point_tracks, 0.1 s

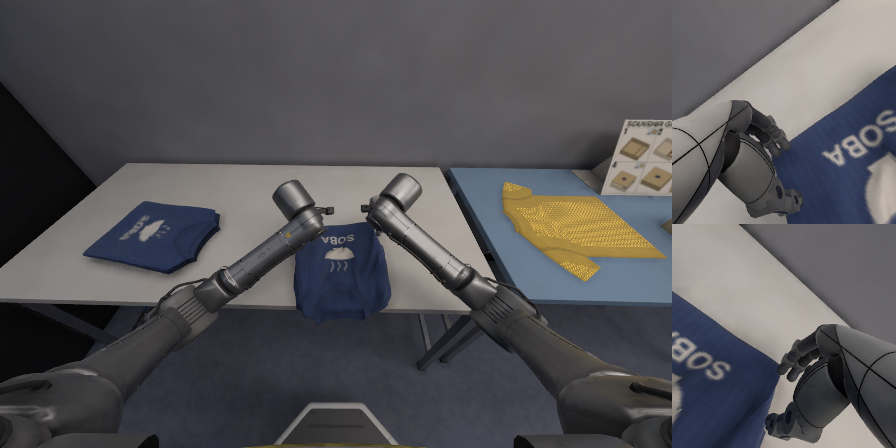R 131 5 772, 1 74 68, -10 -67 73, 50, tips 13 18 134, 25 84 135, 7 84 135, -12 84 131. L -93 21 759, 0 74 68, 9 67 -73, 51, tips 13 -17 134, 25 -84 135, 7 -84 135, -11 -85 132. Base. Head 0 46. Camera 645, 0 -69 -72
0: (378.7, 195.0, 0.691)
1: (377.0, 231.9, 0.747)
2: (372.2, 217.7, 0.798)
3: (0.013, 0.018, 0.134)
4: (0.025, 0.084, 0.135)
5: (0.007, 0.084, 0.135)
6: (-0.012, 0.084, 0.131)
10: (303.0, 199.9, 0.678)
11: (306.5, 237.2, 0.733)
12: (306.5, 222.2, 0.785)
13: (0.013, -0.017, 0.134)
14: (0.025, -0.084, 0.135)
15: (0.007, -0.084, 0.135)
16: (-0.011, -0.085, 0.132)
base: (0.000, 0.000, 0.000)
head: (0.002, 0.804)

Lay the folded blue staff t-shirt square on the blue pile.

0: (378.5, 195.1, 0.693)
1: (376.8, 231.9, 0.749)
2: (372.0, 217.7, 0.800)
3: (0.013, 0.017, 0.134)
10: (303.2, 199.8, 0.680)
11: (306.7, 237.0, 0.735)
12: (306.6, 222.2, 0.787)
base: (0.024, 0.010, 0.000)
head: (0.003, 0.804)
